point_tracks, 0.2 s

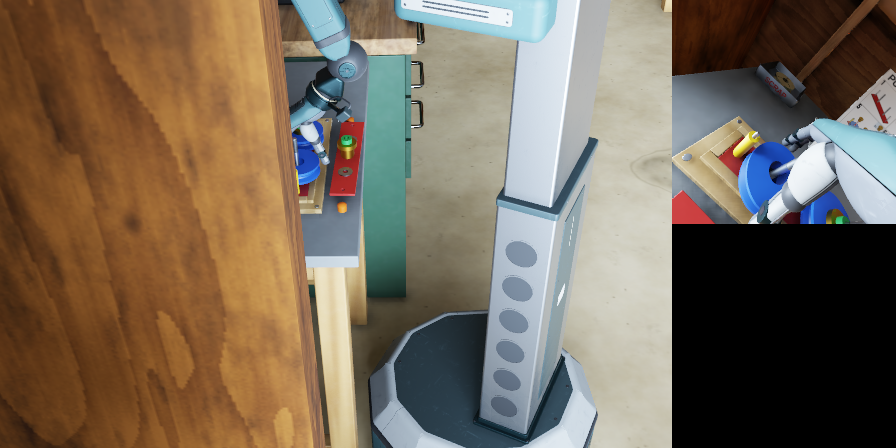R -80 -127 1645, 6 77 63, -100 4 5, 96, tips 15 -11 123, 23 102 126, 7 105 126. Base. Camera 1847, -6 -77 -63
0: (289.2, 107.6, 1.570)
1: (324.0, 158.1, 1.642)
2: (266.3, 160.5, 1.649)
3: (0.015, -0.011, 0.123)
4: (0.023, 0.102, 0.126)
5: (0.007, 0.105, 0.126)
base: (0.000, 0.000, 0.000)

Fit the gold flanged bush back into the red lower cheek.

0: (288.7, 103.6, 1.564)
1: (323.6, 154.4, 1.637)
2: (265.7, 156.8, 1.643)
3: (0.015, -0.012, 0.123)
4: (0.023, 0.105, 0.124)
5: (0.006, 0.105, 0.126)
